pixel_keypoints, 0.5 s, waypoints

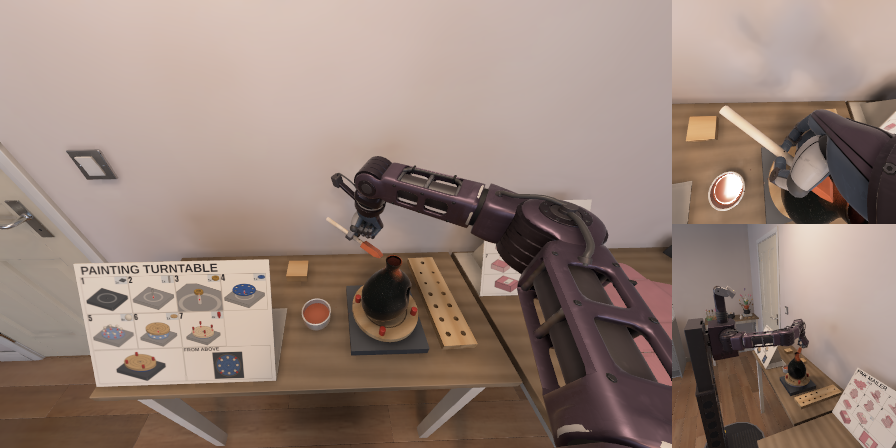R 42 40 589, -42 82 38, 53 -11 84, 2, tips 15 27 91, 16 46 91, 5 38 52, -9 36 47, -18 35 42. Base. Camera 643, 0 -78 -62

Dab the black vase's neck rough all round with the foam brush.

R540463494516525500518523489t501505498i500496498m500500500r500499500l500500500
